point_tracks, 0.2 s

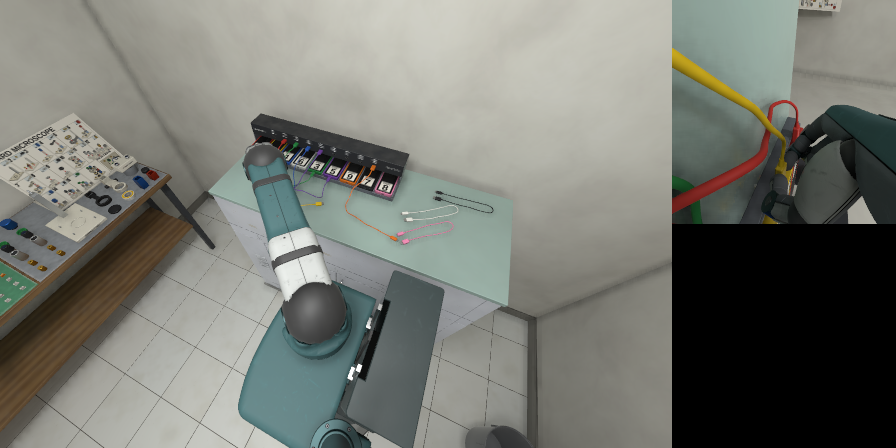R -317 -291 1136, 27 -27 92, -92 -36 17, 2, tips 19 34 106, 18 58 107, 7 46 61. Base. Head -66 55. Camera 784, 0 -57 -82
0: (249.4, 159.8, 1.025)
1: (267.1, 159.5, 1.134)
2: (262.8, 158.0, 1.138)
3: (0.019, 0.034, 0.106)
4: (0.018, 0.058, 0.107)
5: (0.007, 0.046, 0.061)
base: (0.000, 0.000, 0.000)
head: (-1.151, 0.960)

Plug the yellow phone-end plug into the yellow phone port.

0: (250.1, 159.0, 1.028)
1: (267.4, 158.7, 1.137)
2: (263.6, 157.4, 1.140)
3: (0.019, 0.044, 0.102)
4: (0.020, 0.048, 0.102)
